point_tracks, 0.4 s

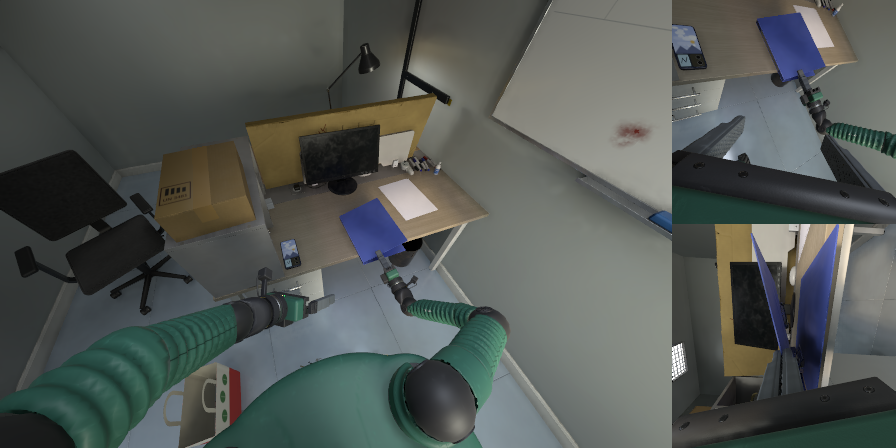R 197 136 1034, -35 -72 60, 26 54 80, 1. L -67 208 645, 48 10 87, 88 -2 -48, 110. Base. Head -20 50. Camera 1679, 0 -64 -77
0: (390.8, 274.8, 0.963)
1: (377.5, 251.6, 1.026)
2: (378.0, 253.5, 1.043)
10: (283.4, 304.3, 0.540)
11: (331.4, 298.5, 0.613)
12: (293.9, 292.2, 0.676)
base: (0.000, 0.000, 0.000)
head: (-0.349, 0.873)

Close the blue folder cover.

0: (391.0, 276.5, 0.977)
1: (378.4, 253.3, 1.041)
2: (378.1, 255.4, 1.057)
10: (283.3, 304.5, 0.540)
11: (331.3, 298.6, 0.613)
12: (293.9, 292.3, 0.676)
head: (-0.348, 0.873)
